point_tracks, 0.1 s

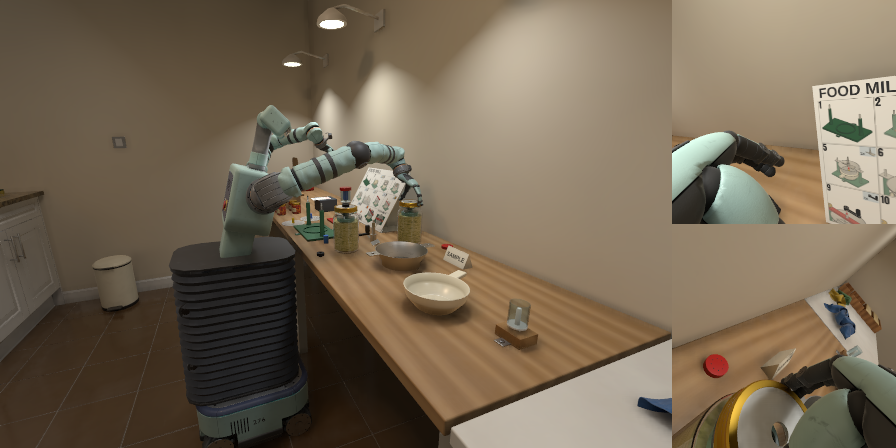R 302 -89 1264, 3 97 25, 46 21 -86, 81, tips 3 -16 99, 22 88 105, 5 89 105. L -7 -317 1655, 35 93 12, -34 25 -91, 81, tips 13 10 103, 18 -89 104, 3 -90 105. Base. Camera 1210, -2 -97 -25
0: (411.5, 170.6, 1.234)
1: (402.4, 199.1, 1.307)
2: (419.2, 202.7, 1.220)
3: (0.003, -0.016, 0.099)
4: (0.022, 0.088, 0.105)
5: (0.005, 0.089, 0.105)
10: (325.6, 140.5, 1.640)
11: (330.2, 163.2, 1.609)
12: (336.8, 161.8, 1.700)
13: (0.013, 0.010, 0.103)
14: (0.018, -0.089, 0.104)
15: (0.003, -0.090, 0.105)
base: (0.000, 0.000, 0.000)

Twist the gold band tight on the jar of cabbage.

0: (411.4, 171.1, 1.235)
1: (402.2, 199.4, 1.308)
2: (418.9, 203.3, 1.221)
3: (0.008, -0.019, 0.099)
4: (0.018, 0.097, 0.099)
5: (0.004, 0.096, 0.102)
10: (325.7, 140.7, 1.640)
11: (330.3, 163.4, 1.609)
12: (336.9, 162.0, 1.701)
15: (0.003, -0.089, 0.105)
